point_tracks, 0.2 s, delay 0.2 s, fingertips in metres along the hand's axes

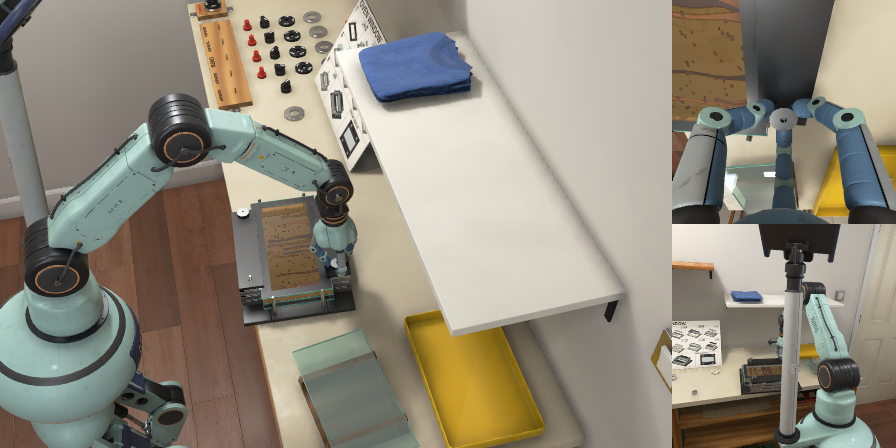R 3 88 1830, 4 68 73, 96 17 -21, 22, tips 0 -19 146, 16 9 146, -17 10 146. Base. Camera 1491, -3 -68 -73
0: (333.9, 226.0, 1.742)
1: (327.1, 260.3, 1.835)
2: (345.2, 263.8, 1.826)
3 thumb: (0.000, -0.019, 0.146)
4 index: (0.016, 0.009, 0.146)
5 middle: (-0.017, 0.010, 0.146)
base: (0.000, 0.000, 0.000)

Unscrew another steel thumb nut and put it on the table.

0: (334.5, 226.0, 1.741)
1: (331.4, 264.7, 1.824)
2: (341.4, 259.1, 1.834)
3 thumb: (0.000, -0.004, 0.139)
4 index: (-0.002, -0.002, 0.135)
5 middle: (0.002, -0.001, 0.135)
